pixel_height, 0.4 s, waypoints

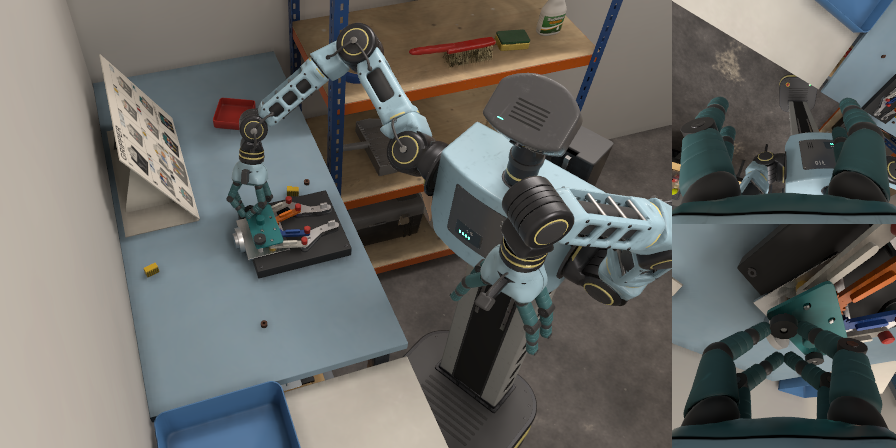R -190 1280 1131, -9 91 -41, 98 0 -21, 25, tips 18 -20 131, 19 20 131, -19 7 127, -19 -8 127. L 260 843 555, 0 100 0, -74 0 67, 112, tips 19 66 131, 19 -66 131, -19 -66 131, -19 66 131. Base. Camera 1375, 2 76 65, 100 -2 0

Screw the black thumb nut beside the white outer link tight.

R250210095499443500510t500496500i500504500m500515503r500485503 L499311532500500500500 B500500500
